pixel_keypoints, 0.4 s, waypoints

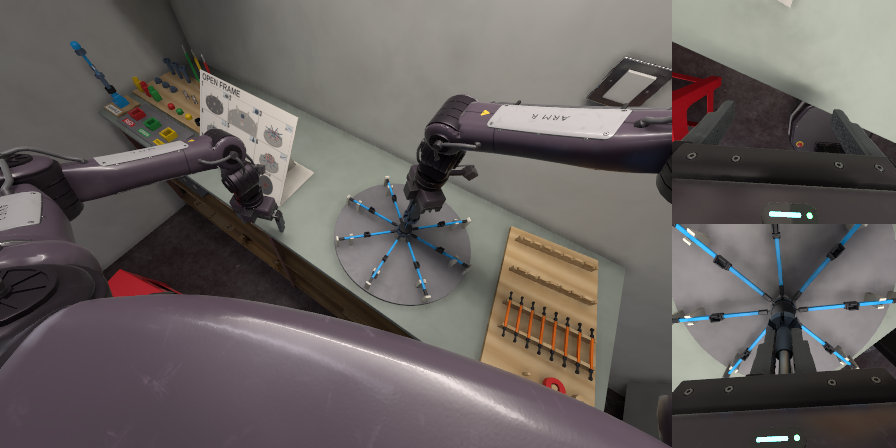R 208 -35 675, -1 51 86, 16 85 -51, 16. L -220 -2 761, 0 51 86, 96 23 -13, 110. Base. Camera 1484, 0 -50 -86

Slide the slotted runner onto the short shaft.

R591436503572467510579492496 L415463499447505500407490500
